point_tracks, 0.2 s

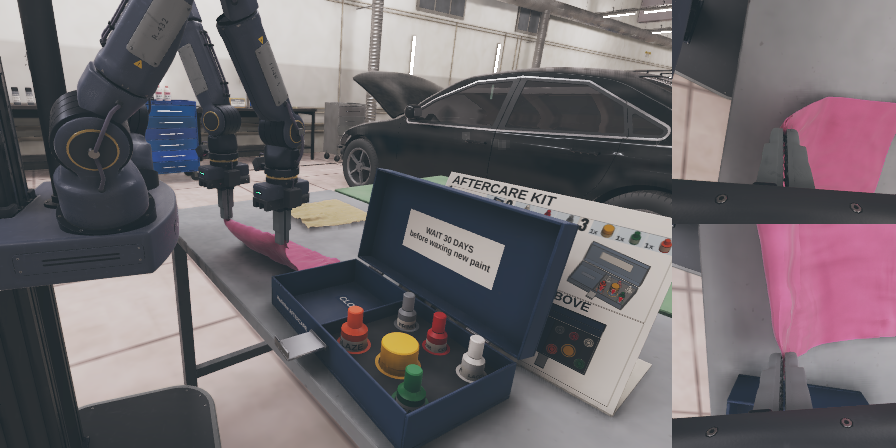R -114 29 841, -4 95 32, 70 -20 69, 2. L -271 -26 982, -4 95 32, 70 -20 69, 2. Base. Camera 403, 4 -95 -32
0: (280.9, 181.1, 0.803)
1: (276.8, 237.8, 0.833)
2: (285.1, 235.5, 0.849)
10: (223.0, 164.1, 0.944)
11: (229.4, 211.5, 0.990)
12: (221.6, 213.1, 0.975)
base: (0.000, 0.000, 0.000)

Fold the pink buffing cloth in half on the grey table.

0: (285.5, 181.2, 0.811)
1: (281.7, 237.3, 0.843)
2: (289.0, 235.2, 0.856)
10: (227.5, 164.2, 0.952)
11: (233.2, 211.3, 0.997)
12: (226.2, 212.8, 0.984)
